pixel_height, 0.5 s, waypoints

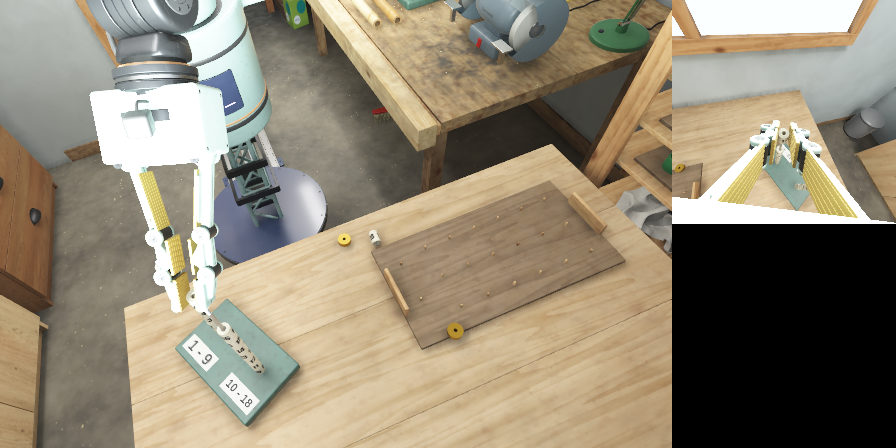R -235 451 234, -1 75 -67, -100 0 1, 19. Camera 805, -10 81 58, 99 12 0

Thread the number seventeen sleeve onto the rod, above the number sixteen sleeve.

R194293342500500500481
